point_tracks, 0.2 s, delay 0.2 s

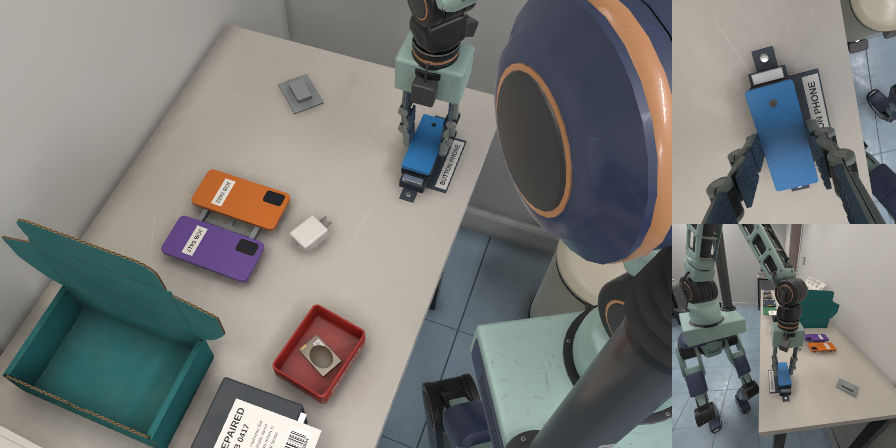R 142 -136 1084, 5 52 85, 93 30 -23, 45. Base. Camera 917, -5 -52 -85
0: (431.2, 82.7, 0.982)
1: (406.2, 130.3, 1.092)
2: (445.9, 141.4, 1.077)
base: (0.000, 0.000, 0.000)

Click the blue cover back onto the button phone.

0: (430.7, 87.0, 0.991)
1: (408.6, 134.5, 1.100)
2: (442.6, 144.0, 1.087)
